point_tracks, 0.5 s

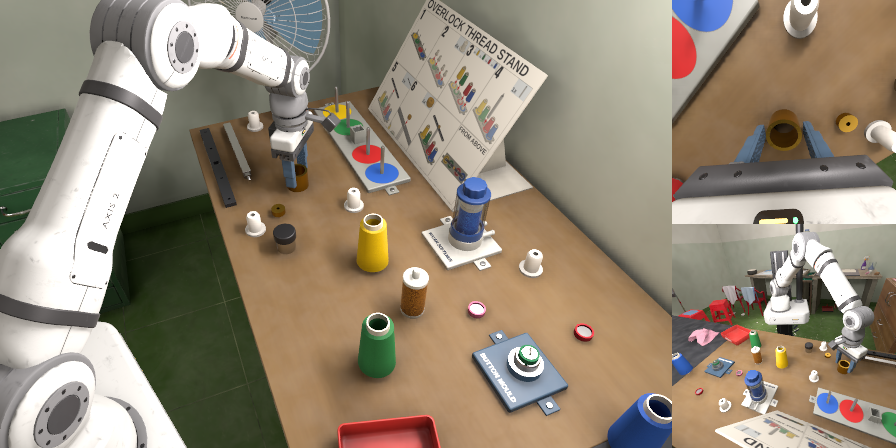R -83 -108 1083, 3 72 69, -32 67 -67, 53. Camera 701, -4 -72 -69
0: (290.5, 123.1, 0.999)
1: (302.1, 161.5, 1.107)
2: (289.1, 182.3, 1.058)

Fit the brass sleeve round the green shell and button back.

0: (290.1, 116.6, 0.988)
1: (300.8, 157.7, 1.092)
2: (289.9, 175.1, 1.051)
